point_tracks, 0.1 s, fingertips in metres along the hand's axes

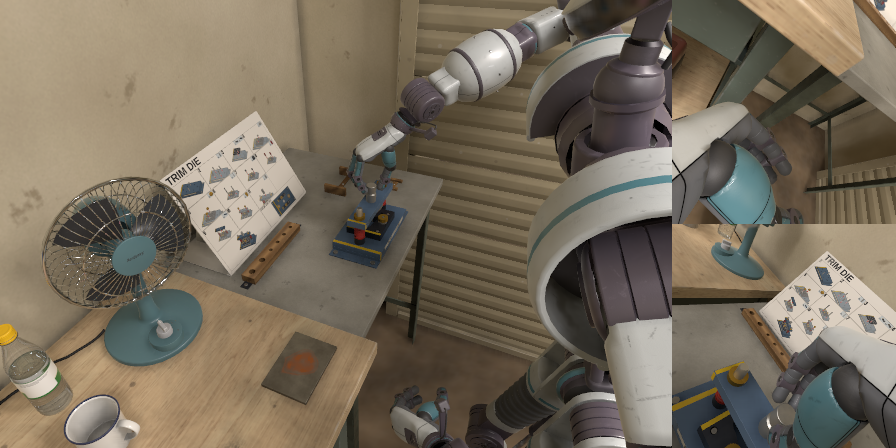R 96 -105 1205, 0 78 63, -99 7 -8, 24, tips 21 36 153, 33 80 154, 9 80 154. L 201 376 993, 48 -19 85, 82 -25 -52, 40, tips 21 -27 153, 30 -88 155, 6 -88 154. Base. Camera 1695, -4 -78 -62
0: (373.3, 143.9, 1.130)
1: (379.0, 183.4, 1.207)
2: (362.8, 184.3, 1.203)
3 thumb: (0.021, 0.036, 0.153)
4 index: (0.033, 0.080, 0.154)
5 middle: (0.009, 0.080, 0.154)
10: (407.4, 425.3, 0.890)
11: (439.0, 393.0, 0.977)
12: (413.7, 394.5, 1.008)
13 thumb: (0.021, -0.027, 0.153)
14 index: (0.030, -0.088, 0.155)
15 middle: (0.006, -0.088, 0.154)
base: (0.000, 0.000, 0.000)

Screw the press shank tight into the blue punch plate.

0: (373.1, 143.2, 1.132)
1: (378.5, 182.1, 1.211)
2: (363.3, 185.0, 1.200)
3 thumb: (0.021, 0.036, 0.152)
4 index: (0.034, 0.080, 0.154)
10: (407.3, 425.2, 0.890)
11: (438.9, 393.0, 0.977)
12: (413.6, 394.4, 1.008)
